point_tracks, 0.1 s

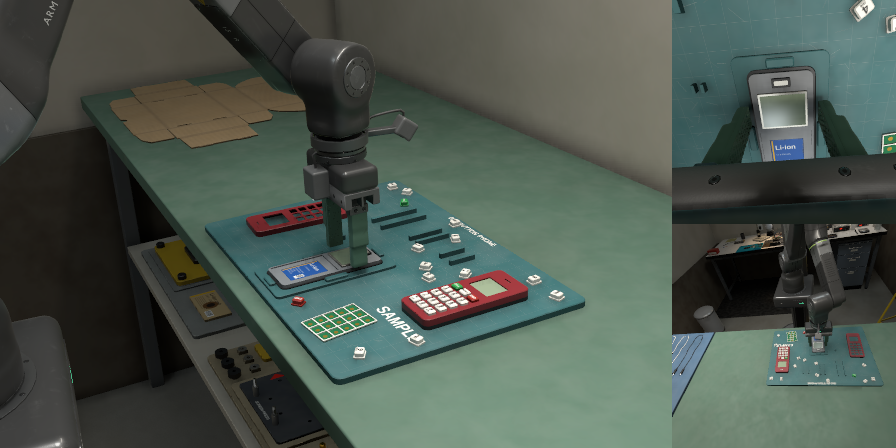R 13 28 1107, 6 91 40, 42 34 -84, 60. Base. Camera 507, -6 -91 -40
0: (339.6, 156.2, 1.058)
1: (332.0, 234.3, 1.140)
2: (359.4, 257.1, 1.073)
base: (0.000, 0.000, 0.000)

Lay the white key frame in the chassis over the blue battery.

0: (338.7, 155.3, 1.041)
1: (330.6, 234.8, 1.122)
2: (359.2, 257.8, 1.055)
